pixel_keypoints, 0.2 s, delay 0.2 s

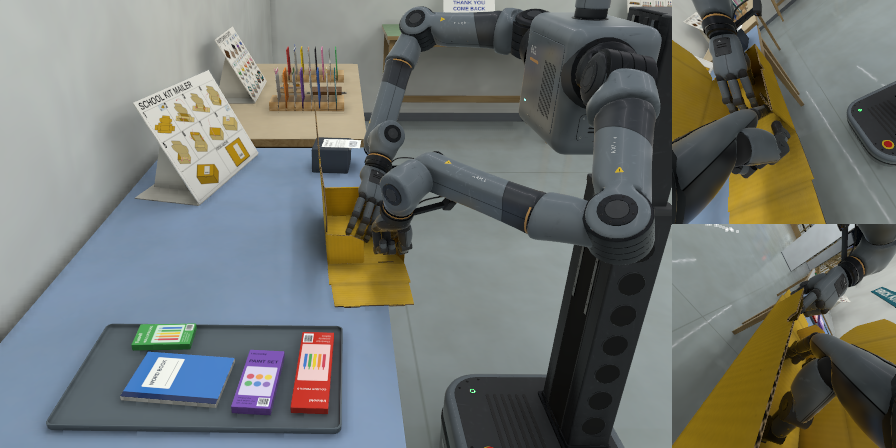R 63 3 1354, -38 85 38, -2 40 -92, 96, tips 17 -11 121, 28 101 125, 6 107 125, -18 107 121. L 124 86 1178, 4 96 29, 22 27 -94, 0, tips 37 -82 87, 33 -142 97, 6 -40 65, -13 -38 60. Base. Camera 1470, 0 -90 -44

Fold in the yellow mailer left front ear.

R546438503525491498526517507t502503500i499492502m500500500r500500500 L560477504562562504559557504t500502500i500499498m500500500r500500500 B500500500
